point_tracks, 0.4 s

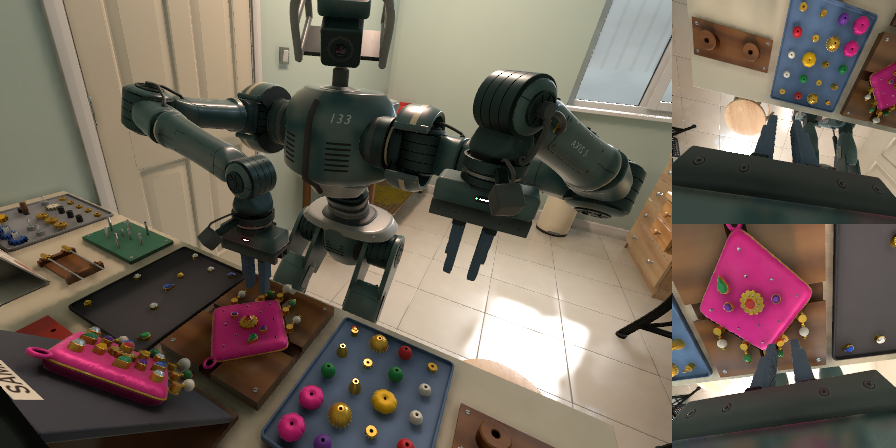R -147 111 606, -7 88 46, -91 -24 33, 20. L 169 57 438, -8 88 47, -89 -28 37, 20. Base. Camera 451, 7 -88 -46
0: (253.2, 225.7, 0.550)
1: (265.4, 285.6, 0.599)
2: (247.5, 279.0, 0.612)
10: (487.1, 181.6, 0.382)
11: (445.4, 260.3, 0.446)
12: (475.9, 269.9, 0.431)
base: (0.000, 0.000, 0.000)

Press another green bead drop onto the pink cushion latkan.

0: (255.1, 221.8, 0.575)
1: (270.6, 283.4, 0.608)
2: (256.1, 277.5, 0.630)
10: (487.0, 181.8, 0.382)
11: (445.4, 260.4, 0.446)
12: (475.9, 270.1, 0.431)
